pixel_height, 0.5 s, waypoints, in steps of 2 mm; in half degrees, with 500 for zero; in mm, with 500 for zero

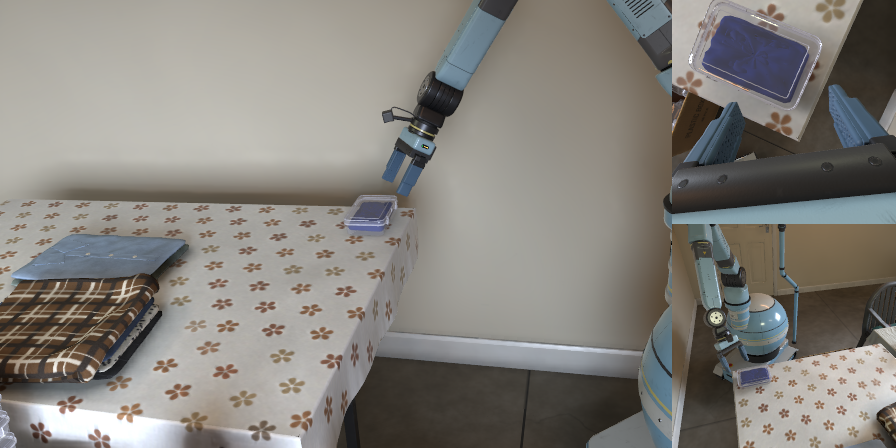R 79 605 1585, -51 85 -13, -27 -2 96, 88. Camera 1460, -4 40 92, 99 10 0

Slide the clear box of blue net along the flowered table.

R389205405502502495500
